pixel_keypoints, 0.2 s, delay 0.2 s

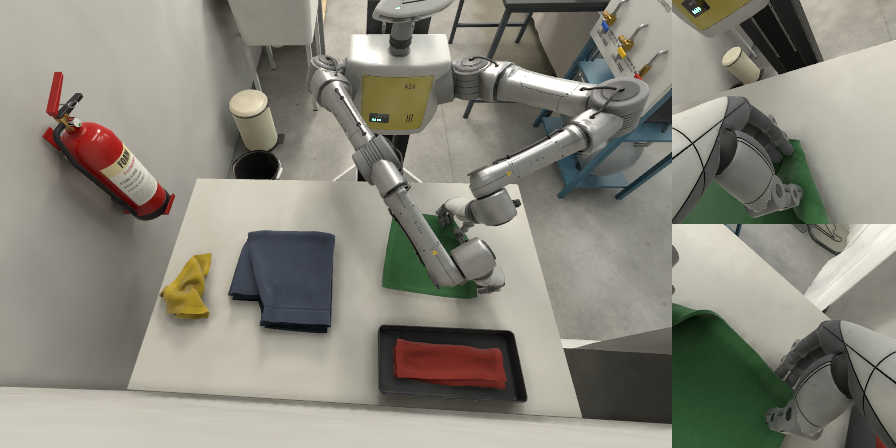R 387 166 901, -13 49 86, 99 4 13, 35, tips 14 25 134, 25 77 135, 7 76 136, -11 75 131. L 377 4 992, 12 60 79, 46 67 -58, 36, tips 14 -25 134, 25 -76 135, 7 -77 135, -12 -75 131. Base. Camera 919, -4 -49 -87

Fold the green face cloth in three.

R658560494626583495641584494t500500500i500499500m500500500r500501500 L626462494622506497612492492t500500500i500501500m500501500r500499500 B500500500
